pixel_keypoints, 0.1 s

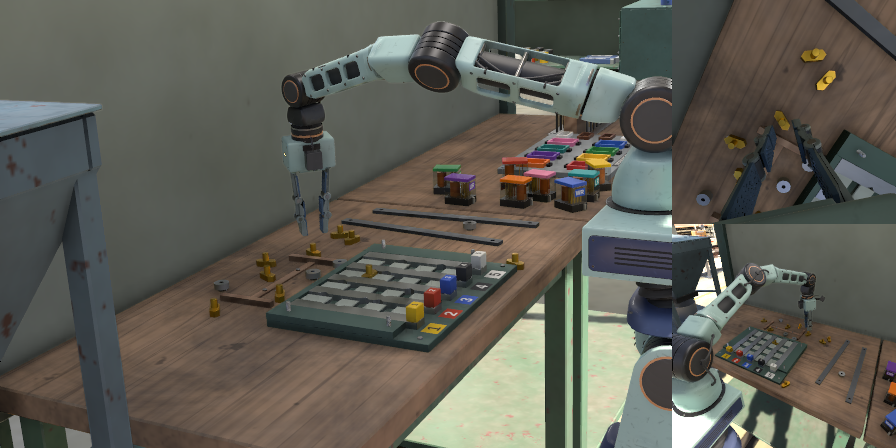R -46 -2 2083, 6 93 36, 96 -14 22, 30. Base. Camera 1539, -6 -96 -28

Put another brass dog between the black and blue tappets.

R472423504464508504487503504
